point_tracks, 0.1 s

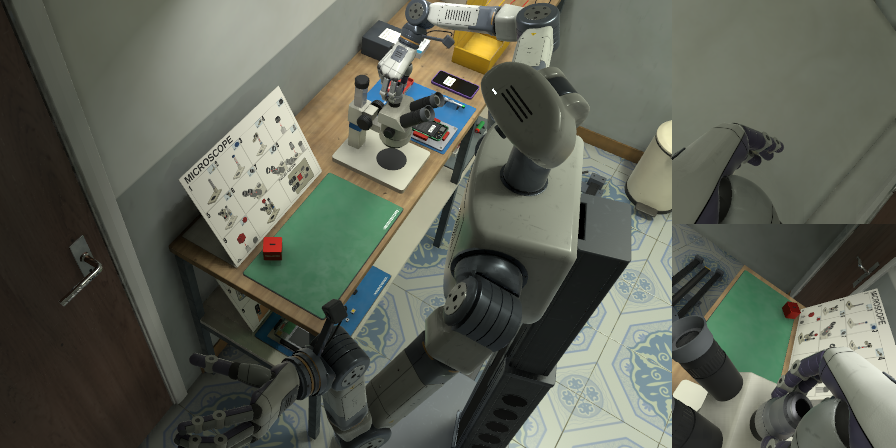R 165 -360 1762, -2 61 79, -64 60 -48, 31, tips 15 23 124, 24 69 125, 6 69 125, -10 41 57, -21 41 52. L -177 211 790, -98 -13 -17, -7 -53 84, 96, tips 15 12 123, 21 -106 124, 4 -106 125, -13 -107 122, -28 -104 102. Base. Camera 2241, 4 -61 -79
0: (399.2, 57.7, 1.667)
1: (400.1, 88.4, 1.775)
2: (389.1, 97.7, 1.750)
3: (0.015, 0.023, 0.124)
4: (0.024, 0.069, 0.125)
5: (0.006, 0.069, 0.125)
6: (-0.010, 0.041, 0.057)
7: (-0.021, 0.041, 0.052)
10: (288.3, 401.0, 0.810)
11: (197.6, 359.5, 0.838)
12: (186.8, 430.7, 0.741)
13: (0.015, 0.012, 0.123)
14: (0.021, -0.106, 0.124)
15: (0.004, -0.106, 0.125)
16: (-0.013, -0.107, 0.122)
17: (-0.028, -0.104, 0.102)
base: (0.000, 0.000, 0.000)

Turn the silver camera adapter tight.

0: (399.6, 58.0, 1.668)
1: (400.5, 92.0, 1.767)
2: (388.5, 94.6, 1.759)
3: (0.017, 0.040, 0.120)
4: (0.023, 0.060, 0.123)
5: (0.006, 0.063, 0.123)
10: (287.9, 400.8, 0.810)
11: (197.2, 359.4, 0.838)
12: (186.3, 430.6, 0.741)
